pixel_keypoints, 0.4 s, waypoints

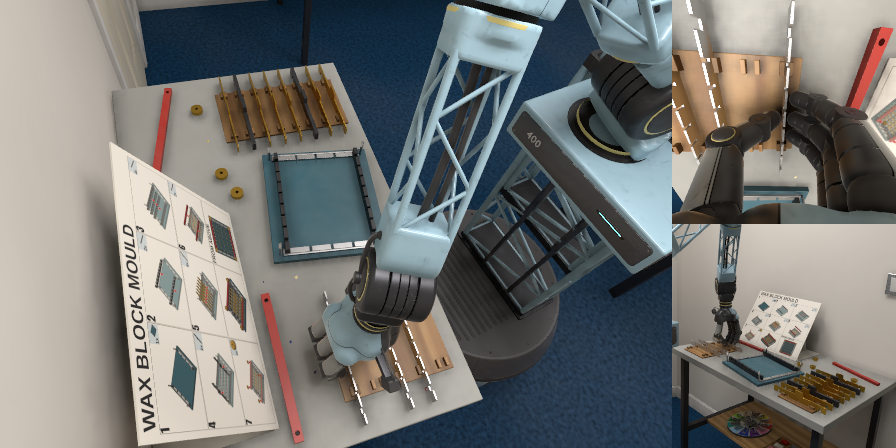R 15 219 783, -21 52 83, -93 17 -34, 8, tips 0 -17 175, 30 15 178, 0 15 178, -30 15 178. Camera 1610, 11 -50 -86

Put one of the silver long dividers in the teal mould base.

R525654501513685499502690503t500505500i500493501m500493500r500493500
